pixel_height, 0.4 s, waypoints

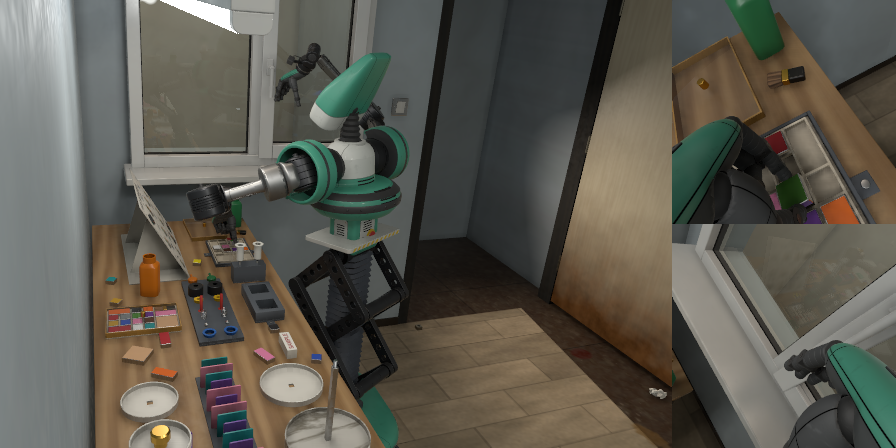R -154 411 2342, 0 100 0, -77 0 64, 96, tips 15 -12 123, 21 106 124, 4 106 125, -13 107 122, -28 104 102. L -305 885 2039, 31 94 -11, 34 -22 -91, 14, tips 16 -26 124, 15 -63 126, 7 -45 62, -10 -43 56, -22 -42 51. Base. Camera 933, 3 36 93, 100 -9 0

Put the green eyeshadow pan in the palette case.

R287100522500499500500t500500500 L232241037500500500486t501488497i502512496r500500500l501501501 B500500500
